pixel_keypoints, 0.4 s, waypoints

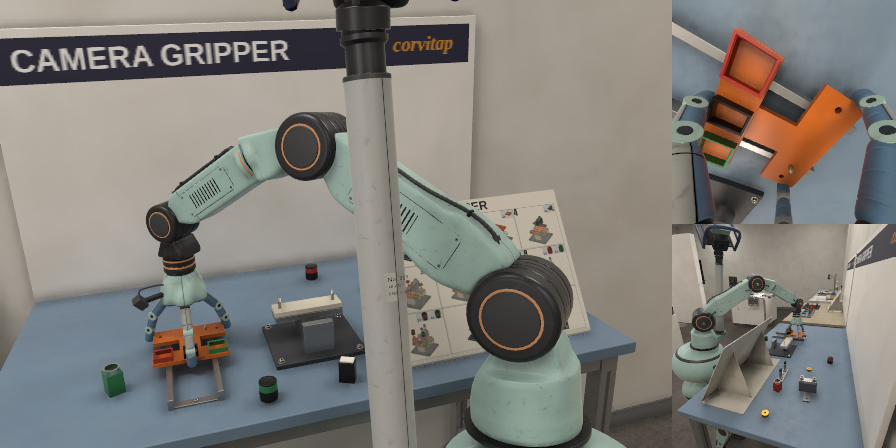R -291 231 1126, 4 95 30, -29 -27 92, 142, tips 0 -85 144, 76 42 143, -76 43 143. Base. Camera 574, -4 -95 -30

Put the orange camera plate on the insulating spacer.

R345573494355683496351631492t500513504i480490507m521489507 B500500500
